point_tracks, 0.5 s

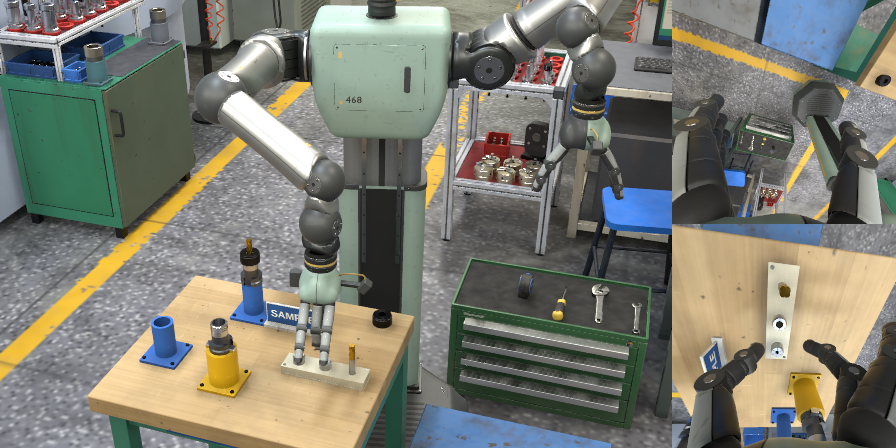R -29 207 1639, -1 90 45, -16 44 -88, 45, tips 0 -32 145, 23 102 129, 0 30 146, -23 102 129. L 464 -74 1656, 1 87 49, -100 -3 9, 126, tips 0 76 145, 23 -74 147, 0 -74 147, -23 -74 147. Base. Camera 1087, -2 -87 -49
0: (319.7, 277.3, 1.586)
1: (322.8, 322.9, 1.668)
2: (316.9, 341.6, 1.611)
3: (0.000, -0.032, 0.145)
4: (0.023, 0.102, 0.129)
5: (0.000, 0.030, 0.146)
6: (-0.023, 0.102, 0.129)
10: (584.6, 126.5, 1.597)
11: (537.9, 183.2, 1.663)
12: (615.5, 185.5, 1.650)
13: (0.000, 0.076, 0.145)
14: (0.023, -0.074, 0.147)
15: (0.000, -0.074, 0.147)
16: (-0.023, -0.074, 0.147)
base: (0.000, 0.000, 0.000)

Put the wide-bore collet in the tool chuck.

0: (322.6, 284.0, 1.593)
1: (325.3, 328.8, 1.676)
2: (319.9, 348.0, 1.618)
5: (0.000, 0.031, 0.146)
10: (584.0, 126.4, 1.597)
11: (537.4, 183.2, 1.663)
12: (615.1, 185.3, 1.650)
